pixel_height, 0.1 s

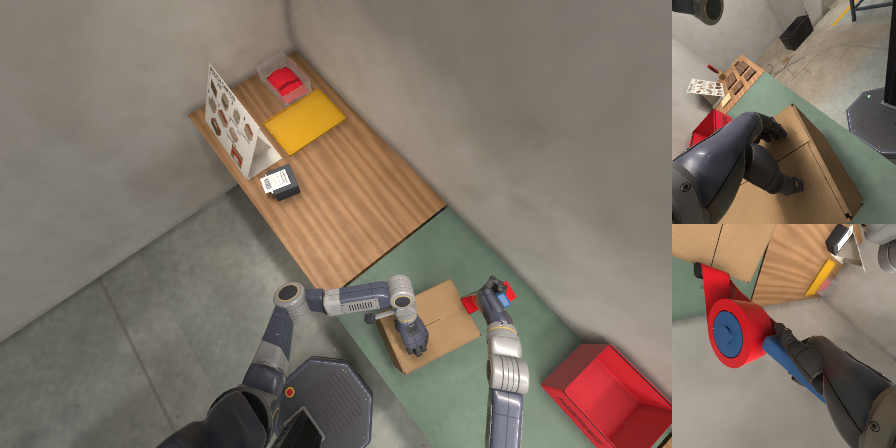R 411 827 116, 77 21 61, -63 45 64, 0, tips 67 96 78, 22 49 83, 5 41 75, -12 40 70, -29 46 64. L 168 1043 -4, 0 100 0, -41 0 91, 71, tips 15 -4 125, 21 -88 126, 4 -92 125, -12 -95 122, -28 -96 107. Base. Camera 1266, -4 94 33, 100 4 0

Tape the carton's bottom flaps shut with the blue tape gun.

R505287439499500500500t497500501i500499496m500500494r499501496l500500500 L402335216499500500485t500489500i500501500m500502500r500499500l500499500 B500500500
